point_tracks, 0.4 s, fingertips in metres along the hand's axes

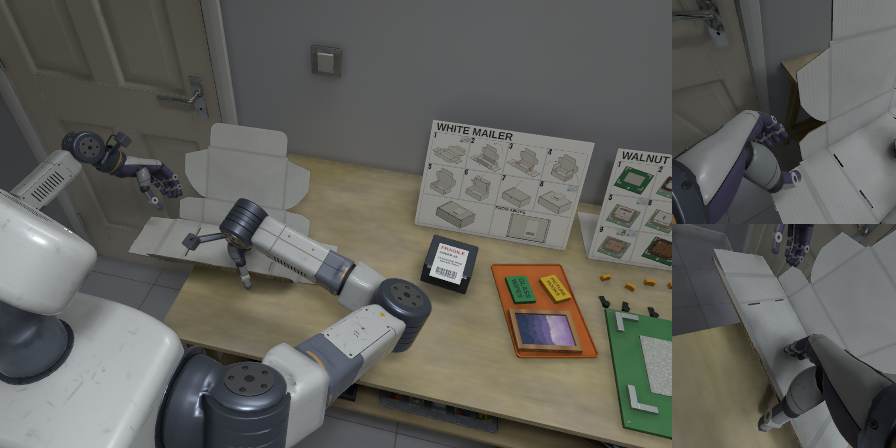R -210 94 1108, 5 78 63, -35 -57 74, 96, tips 17 -16 122, 21 104 125, 3 105 124, -12 107 122, -27 103 103. L -416 -64 1223, 45 83 32, -37 51 -78, 55, tips 15 -12 124, 21 -81 125, 4 -82 125, -12 -82 121, -27 -84 109. Base. Camera 894, 2 -69 -72
0: (231.8, 223.2, 1.033)
1: (246.9, 282.1, 1.065)
2: (236.2, 249.0, 1.151)
3 thumb: (0.017, -0.016, 0.122)
4 index: (0.021, 0.104, 0.125)
5 middle: (0.003, 0.105, 0.124)
6 ring: (-0.012, 0.107, 0.122)
7 little: (-0.027, 0.103, 0.103)
10: (138.5, 154.8, 1.184)
11: (157.0, 204.4, 1.194)
12: (176.1, 190.4, 1.252)
13 thumb: (0.015, -0.012, 0.124)
14 index: (0.021, -0.081, 0.125)
15 middle: (0.004, -0.082, 0.125)
16 ring: (-0.012, -0.082, 0.121)
17 little: (-0.027, -0.084, 0.109)
base: (0.000, 0.000, 0.000)

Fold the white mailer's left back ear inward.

0: (233.5, 226.1, 1.043)
1: (248.1, 283.9, 1.074)
2: (238.0, 253.6, 1.157)
3 thumb: (0.014, -0.010, 0.124)
4 index: (0.021, 0.106, 0.125)
5 middle: (0.004, 0.107, 0.126)
6 ring: (-0.012, 0.106, 0.122)
7 little: (-0.028, 0.105, 0.102)
10: (139.1, 154.9, 1.187)
11: (157.6, 204.4, 1.197)
12: (176.5, 190.5, 1.255)
16 ring: (-0.012, -0.081, 0.121)
